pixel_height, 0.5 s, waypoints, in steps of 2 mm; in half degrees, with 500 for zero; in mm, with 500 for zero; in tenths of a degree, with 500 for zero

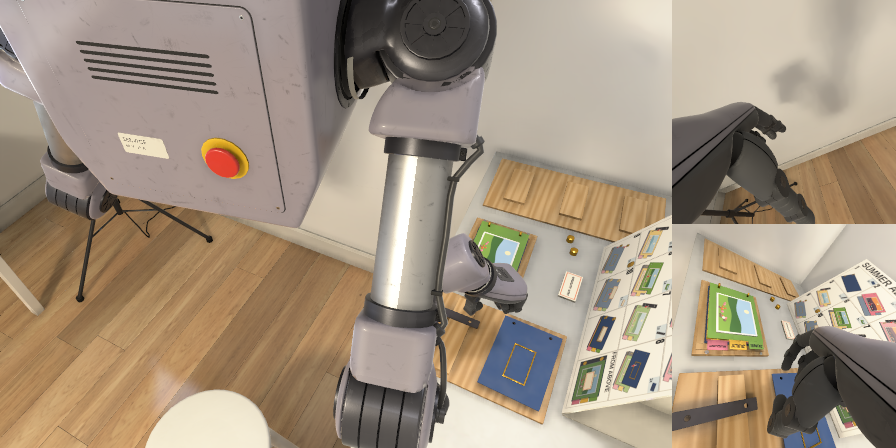R 243 795 533, 1 100 0, 92 0 40, 19, tips 15 23 108, 23 70 109, 5 44 74, -11 40 66, -27 38 60. L -374 726 1042, 0 100 0, -29 0 -96, 96, tips 15 12 123, 26 -105 124, 5 -106 125, -16 -106 122, -40 -102 103. Base. Camera 1619, -4 73 69, 100 5 0

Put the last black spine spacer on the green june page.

R478308405500447501498t500501500i500498499m500500501r500500500l500500500 L200124446 B500500500
